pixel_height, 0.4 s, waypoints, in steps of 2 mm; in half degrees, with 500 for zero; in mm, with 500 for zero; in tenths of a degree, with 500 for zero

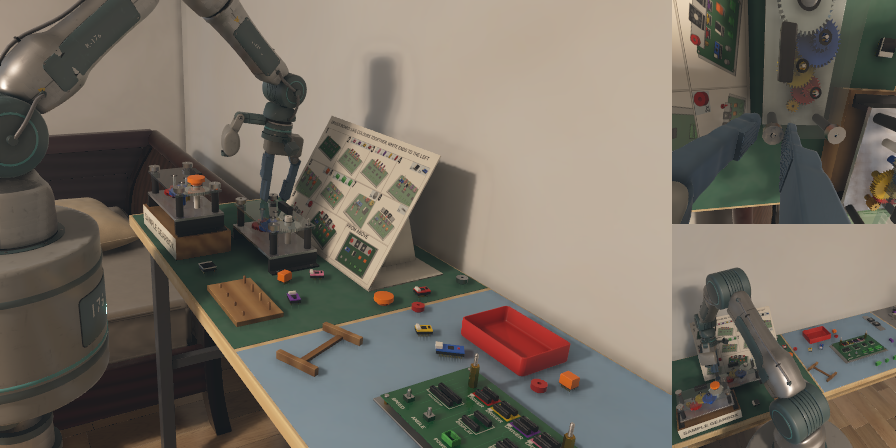R -138 461 1422, -14 99 -4, -94 -14 -30, 30. Base. Camera 1363, 2 35 94, 100 -5 0

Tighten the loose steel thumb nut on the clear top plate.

R270195451499395500500 B500500500
